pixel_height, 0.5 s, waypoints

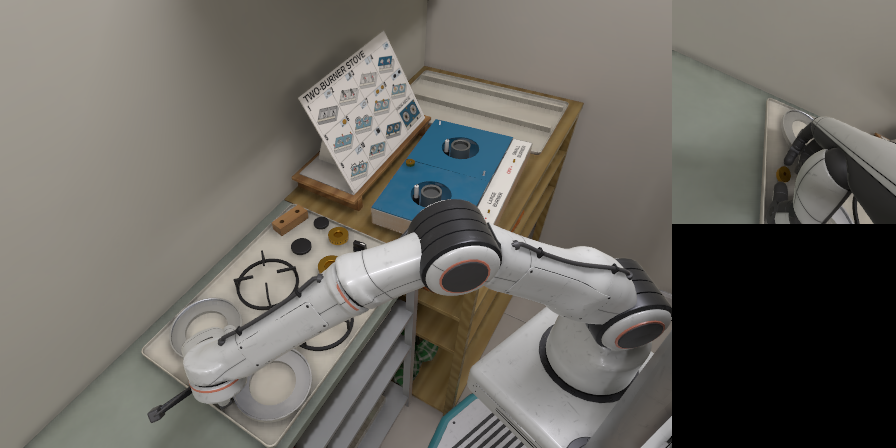R -328 937 474, 1 100 0, -51 0 86, 18, tips 24 39 154, 24 94 157, 9 62 104, -14 57 92, -31 58 81. Base. Camera 942, -6 71 70, 100 8 0

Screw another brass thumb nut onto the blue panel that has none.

R210374048t500500500i500500500m500500500r500500502l501499502 B500500500
